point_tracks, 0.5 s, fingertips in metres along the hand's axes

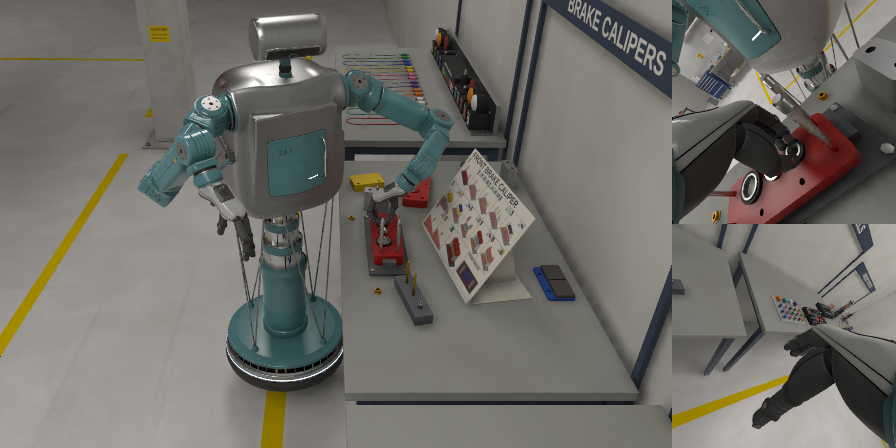R -223 39 1363, -1 85 53, 65 41 -64, 96, tips 15 -12 123, 21 106 124, 4 106 125. L 146 -15 1930, -2 85 52, 100 2 1, 15, tips 15 -31 124, 23 -60 123, 6 -61 123. Base. Camera 1074, 1 -85 -53
0: (229.6, 193.0, 1.299)
1: (219.9, 229.7, 1.400)
2: (248.7, 252.1, 1.326)
3 thumb: (0.015, -0.012, 0.123)
4 index: (0.021, 0.106, 0.124)
5 middle: (0.004, 0.106, 0.125)
10: (384.1, 184.3, 1.867)
11: (387.2, 218.3, 1.930)
12: (376.1, 218.1, 1.930)
13 thumb: (0.015, -0.031, 0.124)
14 index: (0.023, -0.060, 0.123)
15 middle: (0.006, -0.061, 0.123)
base: (0.000, 0.000, 0.000)

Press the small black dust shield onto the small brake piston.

0: (230.0, 193.2, 1.299)
1: (220.3, 229.8, 1.399)
2: (249.0, 252.2, 1.325)
10: (386.2, 179.4, 1.857)
11: (397.2, 213.6, 1.921)
12: (370.9, 213.7, 1.919)
13 thumb: (0.015, -0.010, 0.124)
14 index: (0.024, -0.095, 0.124)
15 middle: (0.007, -0.092, 0.124)
